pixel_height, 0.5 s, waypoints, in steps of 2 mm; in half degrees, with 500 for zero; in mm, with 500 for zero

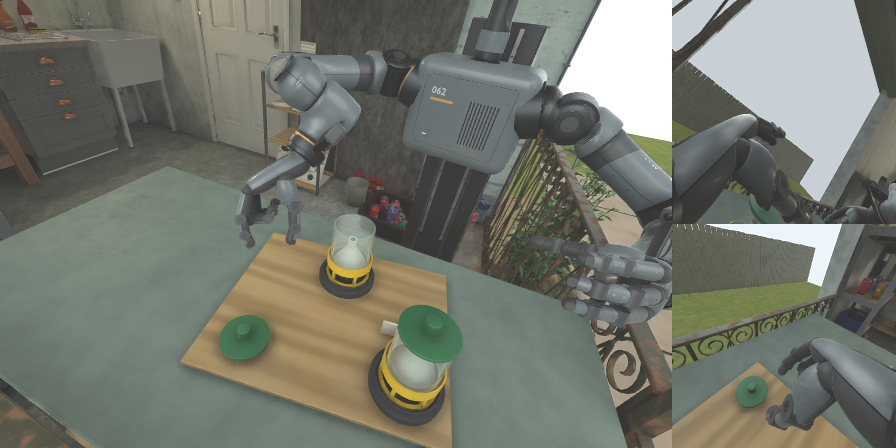R -76 316 379, 10 90 -44, -99 6 -10, 29, tips 17 15 124, 26 78 125, 6 44 75, -13 40 67. L 282 214 259, -95 1 31, 29 39 87, 96, tips 17 13 122, 29 -106 124, 6 -107 125, -18 -107 121. Camera 1286, 6 60 80, 100 -9 0

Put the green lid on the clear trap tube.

R241294445500501498496t500502500i499496500m500500500r500500500 L560255536500500500500
